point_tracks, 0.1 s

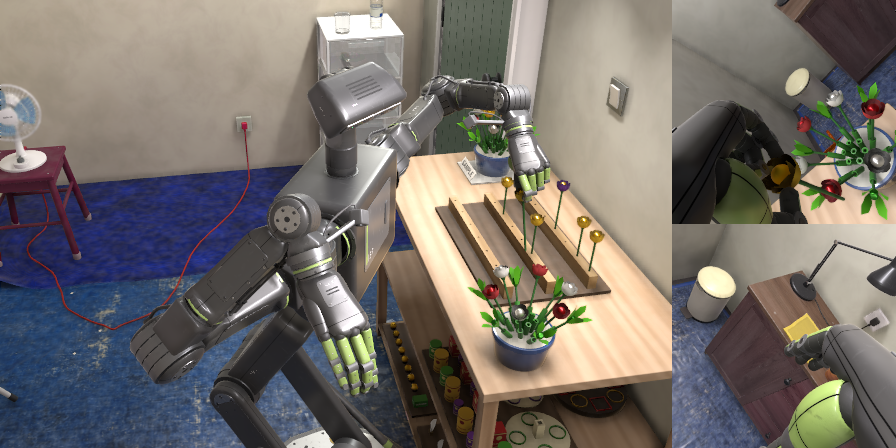R 14 197 1030, 1 85 53, 57 43 -70, 96, tips 15 -12 123, 21 106 124, 4 106 125, -13 107 122, -28 104 102. L 417 -57 1559, 18 87 45, -5 -45 89, 15, tips 17 -24 106, 17 -66 108, 6 -44 73, -10 -40 65, -22 -39 58. Base. Camera 1149, -2 -85 -53
0: (344.7, 291.9, 0.966)
1: (322.9, 335.4, 1.070)
2: (368.5, 380.4, 0.989)
3: (0.015, -0.012, 0.123)
4: (0.021, 0.106, 0.124)
5: (0.004, 0.106, 0.125)
6: (-0.013, 0.107, 0.122)
7: (-0.028, 0.104, 0.102)
10: (519.7, 147.6, 1.505)
11: (520.5, 194.2, 1.575)
12: (525.1, 200.9, 1.544)
13: (0.017, -0.024, 0.106)
14: (0.017, -0.066, 0.108)
15: (0.006, -0.044, 0.073)
16: (-0.010, -0.040, 0.065)
17: (-0.022, -0.039, 0.058)
base: (0.000, 0.000, 0.000)

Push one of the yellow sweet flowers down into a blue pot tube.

0: (344.8, 292.0, 0.966)
1: (322.9, 335.4, 1.070)
2: (368.6, 380.4, 0.989)
10: (508.8, 165.0, 1.483)
11: (512.0, 211.6, 1.551)
12: (514.9, 218.7, 1.520)
13: (0.017, -0.025, 0.106)
14: (0.017, -0.065, 0.107)
15: (0.006, -0.044, 0.072)
17: (-0.021, -0.040, 0.058)
